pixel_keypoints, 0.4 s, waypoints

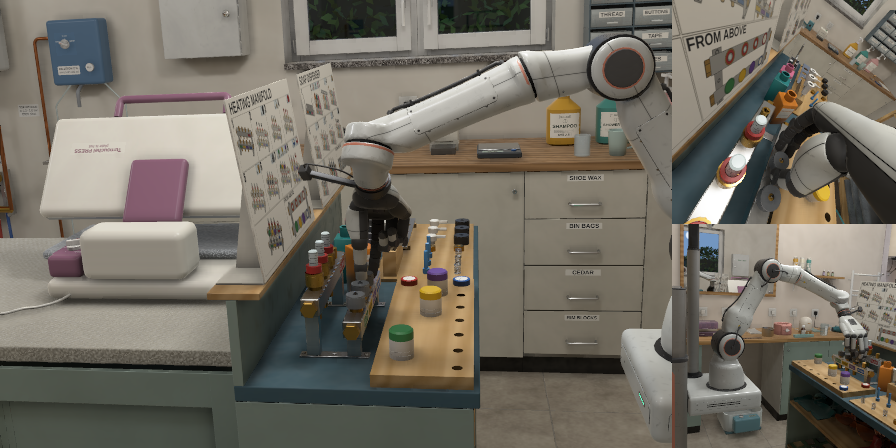R 54 89 1517, -4 97 24, 22 -23 95, 30, tips 21 42 177, 34 95 178, 9 92 179, -14 57 94, -30 55 85. Base. Camera 1435, -5 -97 -25

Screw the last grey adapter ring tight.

R531479494520570511531566490t504533488i497484495m499483492r500500496l501501495 B500500500
